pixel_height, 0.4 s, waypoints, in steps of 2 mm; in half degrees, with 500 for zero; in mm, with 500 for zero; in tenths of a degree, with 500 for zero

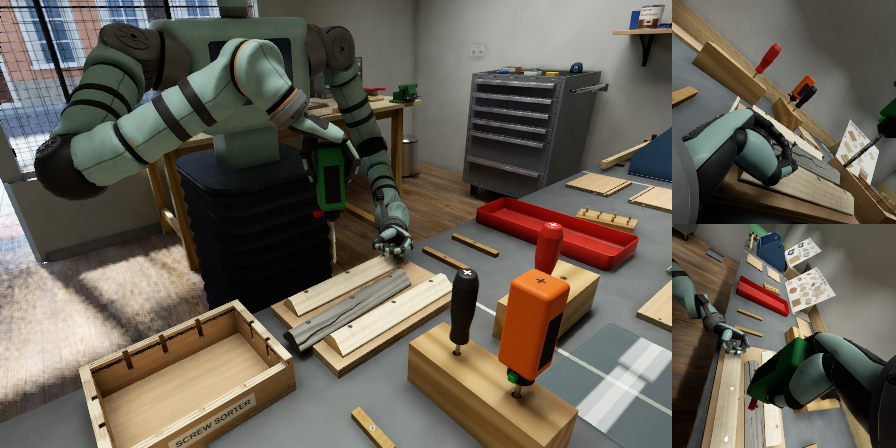R -21 207 620, 1 100 10, 100 -1 3, 37, tips 9 15 104, 17 64 105, 4 67 105. L 72 393 692, -68 -2 -74, -74 2 68, 0, tips 15 -33 90, 16 -44 91, 6 -38 54. Base. Camera 1251, -2 43 90, 100 5 0

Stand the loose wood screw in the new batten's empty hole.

R328175523500500500485t500524494i500483496m501491498 L381250429t500497499i500504497m500500501 B500500500
